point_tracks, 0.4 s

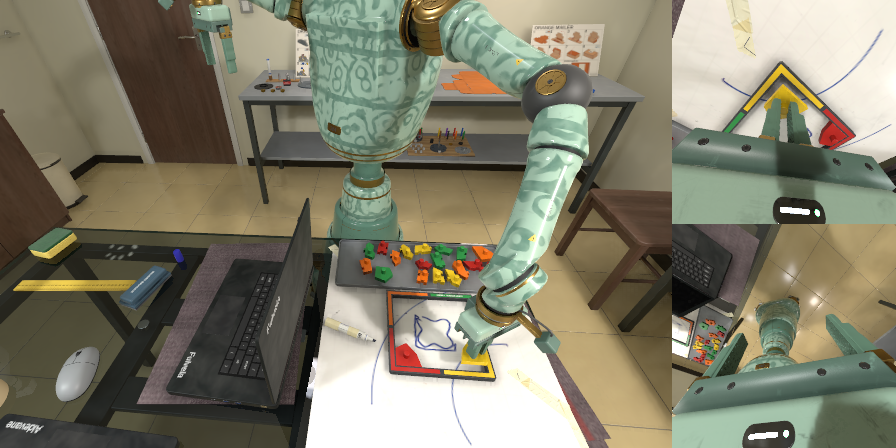R -285 -398 799, 2 78 63, -65 -46 60, 110. L 272 242 624, 2 78 63, -91 27 -31, 11. Base. Camera 1390, -3 -78 -63
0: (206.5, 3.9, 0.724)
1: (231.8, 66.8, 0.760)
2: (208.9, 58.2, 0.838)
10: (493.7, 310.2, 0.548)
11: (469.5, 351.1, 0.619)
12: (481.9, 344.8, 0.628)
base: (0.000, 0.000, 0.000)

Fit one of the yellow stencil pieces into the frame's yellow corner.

0: (206.9, 3.8, 0.724)
1: (232.2, 66.6, 0.761)
2: (209.3, 58.0, 0.839)
10: (492.6, 314.2, 0.556)
11: (469.8, 354.0, 0.627)
12: (480.5, 348.6, 0.635)
